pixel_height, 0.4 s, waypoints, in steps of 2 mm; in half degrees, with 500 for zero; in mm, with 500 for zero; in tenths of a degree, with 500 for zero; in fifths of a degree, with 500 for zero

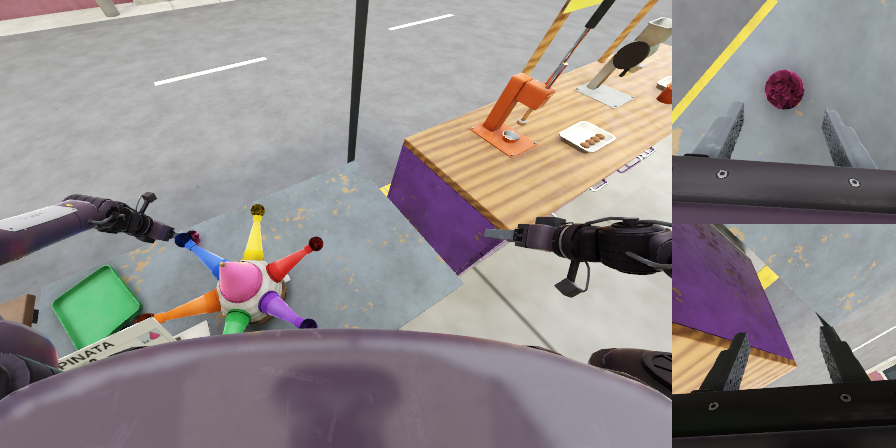R 405 476 269, -26 80 55, -95 -30 0, 62. L -559 683 394, 14 94 32, 92 0 -38, 70. Base. Head 0 57. Camera 1562, 0 84 54, 100 0 0

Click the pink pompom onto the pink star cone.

R501235543 L191235409500500501500 B500500500
